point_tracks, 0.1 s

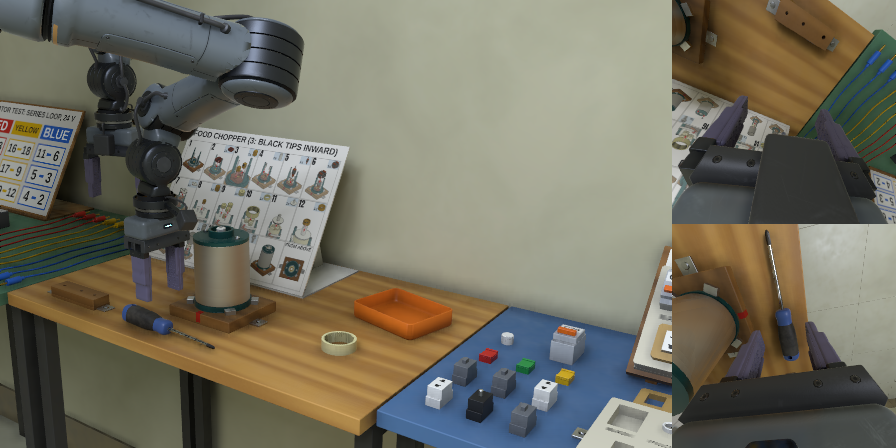R -286 102 1236, -2 96 27, -58 21 -79, 56. L -409 -60 1435, -2 96 27, -95 -10 30, 94. Base. Camera 514, 1 -96 -27
0: (155.4, 214.6, 1.204)
1: (176.3, 279.7, 1.266)
2: (140.6, 292.7, 1.206)
10: (113.8, 127.6, 1.403)
11: (91.9, 188.7, 1.452)
12: (144.2, 193.8, 1.418)
base: (0.000, 0.000, 0.000)

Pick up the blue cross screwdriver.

0: (155.6, 217.0, 1.205)
1: (176.4, 282.0, 1.267)
2: (140.8, 295.0, 1.207)
10: (113.9, 128.2, 1.403)
11: (91.9, 189.2, 1.452)
12: (144.2, 194.4, 1.418)
